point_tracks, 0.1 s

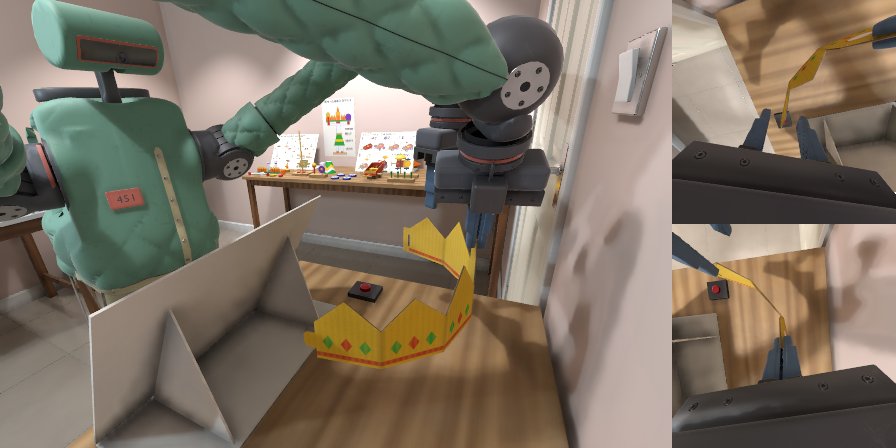R 190 18 409, 18 75 64, 94 7 -34, 1. L 184 -46 535, 1 91 41, -81 25 -53, 37. Base. Camera 423, -6 -94 -35
0: (488.2, 157.6, 0.333)
1: (466.8, 235.6, 0.413)
2: (483.9, 236.8, 0.406)
10: (448.9, 126.6, 0.486)
11: (428.6, 200.6, 0.520)
12: (448.9, 194.1, 0.550)
base: (0.000, 0.000, 0.000)

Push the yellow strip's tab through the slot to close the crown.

0: (488.9, 157.9, 0.332)
1: (467.9, 236.1, 0.412)
2: (484.1, 237.3, 0.405)
10: (448.6, 129.1, 0.487)
11: (428.7, 202.8, 0.521)
12: (449.0, 196.1, 0.551)
